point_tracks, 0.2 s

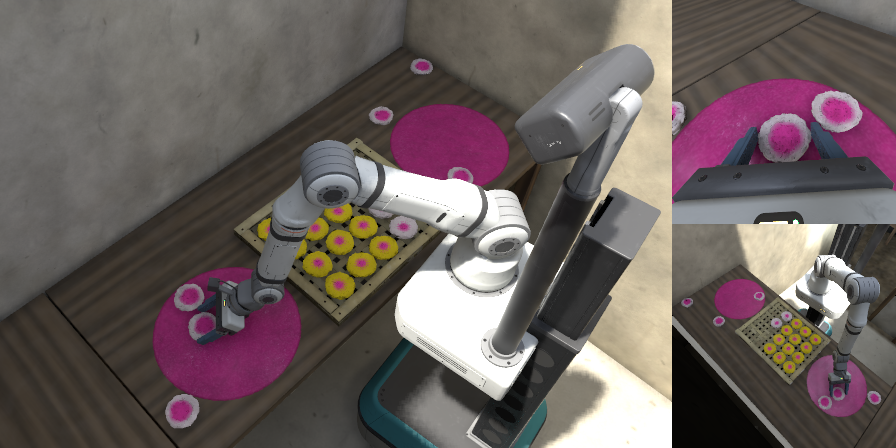R -313 236 1493, -73 46 50, -11 -80 59, 75. Base. Camera 1360, 1 -60 -80
0: (235.9, 302.6, 1.433)
1: (202.3, 341.3, 1.465)
2: (202.8, 305.3, 1.521)
base: (0.000, 0.000, 0.000)

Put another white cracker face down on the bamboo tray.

0: (235.9, 302.6, 1.433)
1: (202.3, 340.7, 1.466)
2: (202.9, 305.8, 1.520)
